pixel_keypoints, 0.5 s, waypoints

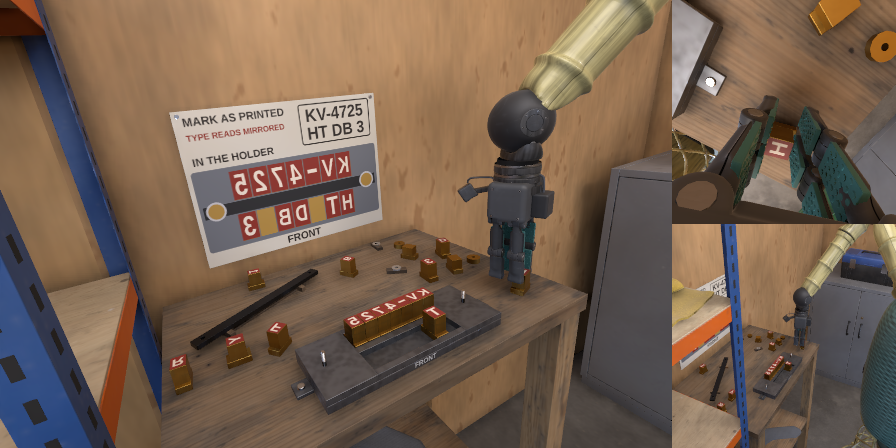R 292 69 549, 11 94 32, 72 -29 63, 23. Base. Camera 316, -11 -94 -32

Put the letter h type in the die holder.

R676413462669526478675520449 B500500500
